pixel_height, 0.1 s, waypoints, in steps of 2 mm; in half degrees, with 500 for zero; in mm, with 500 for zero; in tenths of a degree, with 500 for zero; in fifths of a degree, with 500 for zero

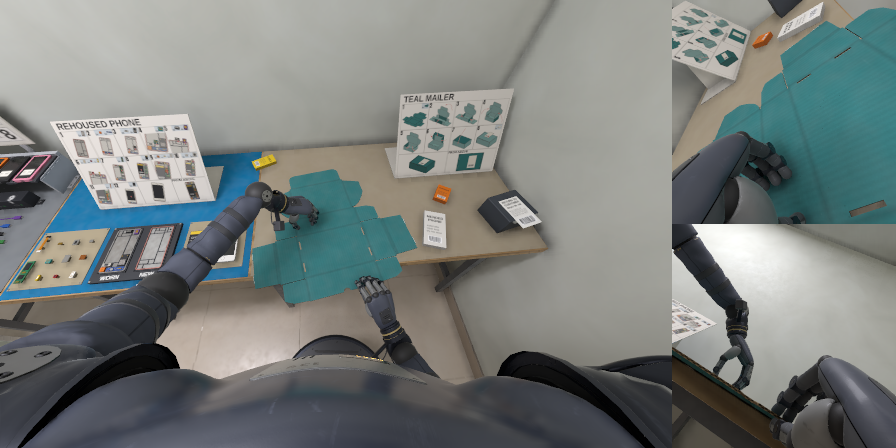R 73 684 219, -42 37 83, -17 -93 33, 0, tips 15 40 123, 20 54 125, 4 55 124, -12 54 122, -28 53 110. L -109 670 430, 0 100 0, -90 0 -43, 37, tips 15 -20 124, 21 -72 125, 4 -73 125, -12 -73 122, -28 -75 109. Base. Head 1 57. Camera 1509, 0 84 54, 100 0 0

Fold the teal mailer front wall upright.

R359283418498507499501t502513495i500492497m500498499r500497499l500501500 L304224417500500500499t499499500i500500499m500500500r500500500l500500500 B500500500 E499500
